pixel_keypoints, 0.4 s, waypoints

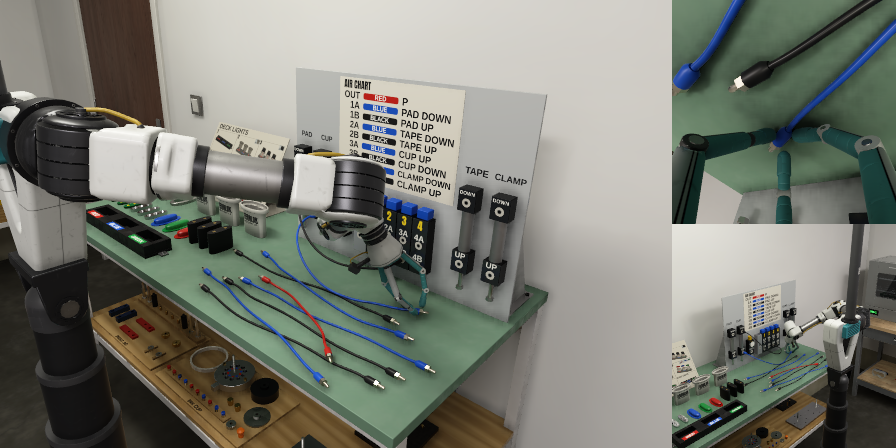R 192 201 1215, 48 83 30, 24 -45 86, 20, tips 0 -17 200, 14 9 199, -14 8 200. Base. Camera 668, 1 -92 -38

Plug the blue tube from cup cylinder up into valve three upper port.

R556567502576632504577619499t500500500i500499500m508495500 B500499500
